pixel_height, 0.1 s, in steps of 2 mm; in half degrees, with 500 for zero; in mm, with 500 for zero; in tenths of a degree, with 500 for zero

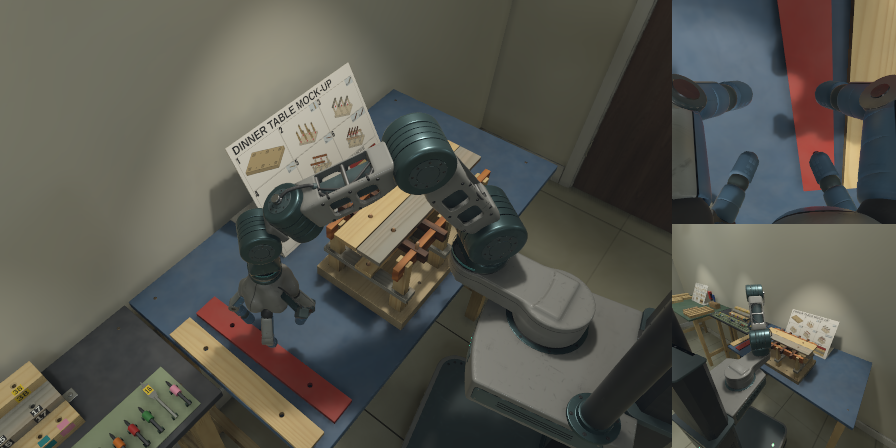R -127 960 567, 1 100 0, -100 1 3, 80, tips 0 -49 157, 49 0 158, 0 49 157, -49 0 158. Base. Camera 1881, 0 76 65, 100 0 0

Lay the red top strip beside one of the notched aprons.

R268338441500487501501t500500500i500500499m500500500r500500499 B500500500
